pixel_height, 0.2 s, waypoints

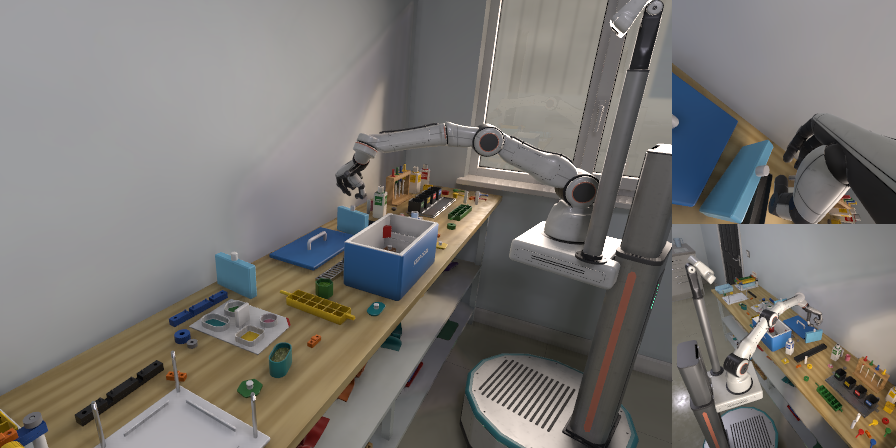R 85 499 1665, 29 91 29, -68 -2 74, 13, tips 24 42 155, 25 91 157, 9 62 106, -14 57 94, -30 55 84. Base. Camera 666, 1 35 94, 100 -2 0

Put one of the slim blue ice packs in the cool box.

R353196164501500500500t500500500i500500500m500500499r500500500l500500500 B500499500
